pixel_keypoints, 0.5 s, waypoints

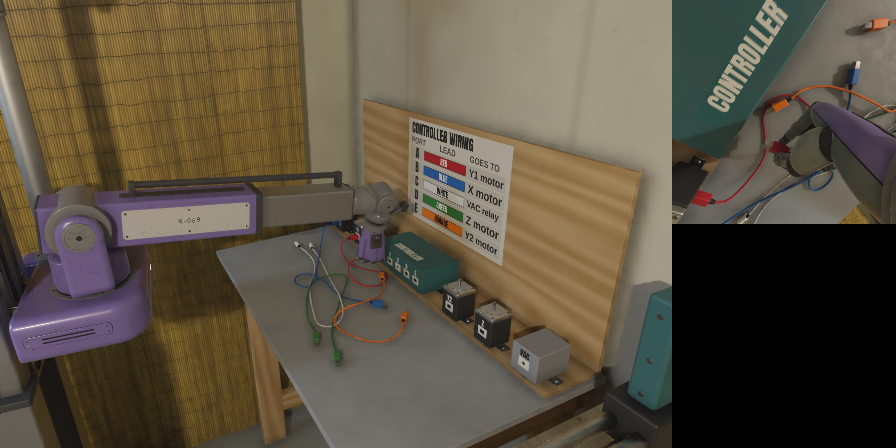R 85 86 1442, -32 23 92, 16 97 -18, 0, tips 13 39 123, 16 63 122, 6 33 75, -8 30 70, -17 31 62. Base. Camera 716, -4 -92 -39

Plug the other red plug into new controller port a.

R529505499522547482526558471t501517493i502485496m501499496r500499494l501500495 B500500500
